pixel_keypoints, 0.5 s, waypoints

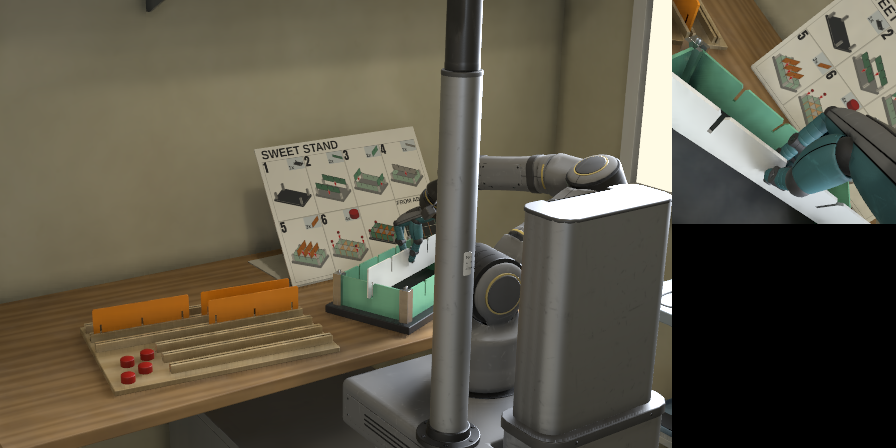R 142 64 1961, -1 95 30, -72 -21 66, 0, tips 12 31 104, 18 41 105, 4 44 104. Base. Camera 1597, 0 -95 -30

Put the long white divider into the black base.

R572479504574567504567564504t503512496i499496498m500498499 B500500500
